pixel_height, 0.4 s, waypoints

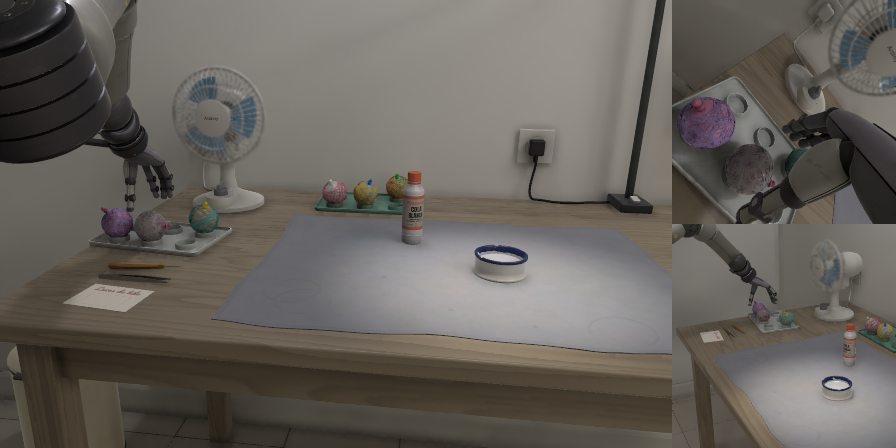R -350 265 998, 0 100 0, 23 0 97, 81, tips 13 -10 104, 18 87 105, 3 89 106, -10 89 102. Camera 355, 0 30 95, 100 0 0

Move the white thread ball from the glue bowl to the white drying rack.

R135165155500500500500t500500500i500502499m500501500r500501500
